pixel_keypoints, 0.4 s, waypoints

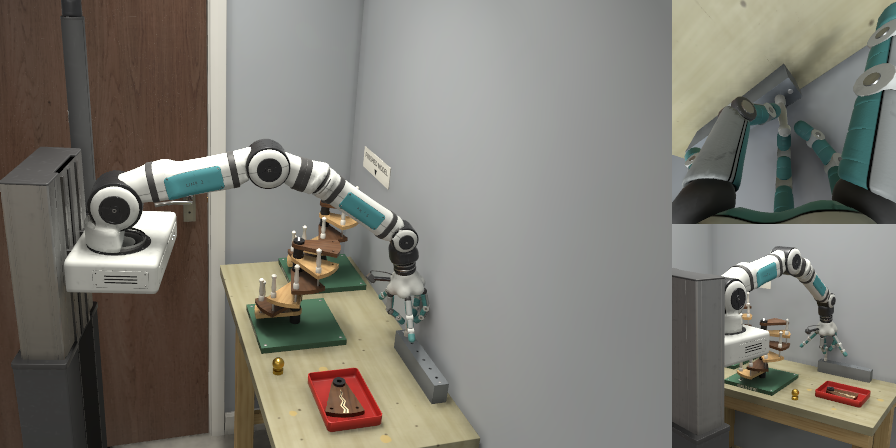R 200 257 1835, 11 90 43, 95 -22 21, 25, tips 0 -20 147, 113 -37 129, 12 17 146, -12 16 147, -111 -36 131. Base. Camera 1017, 7 -92 -38

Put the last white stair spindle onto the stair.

R568582500566640501578635499t500505500i500500500m497496500r503496500l498500498 B500500500
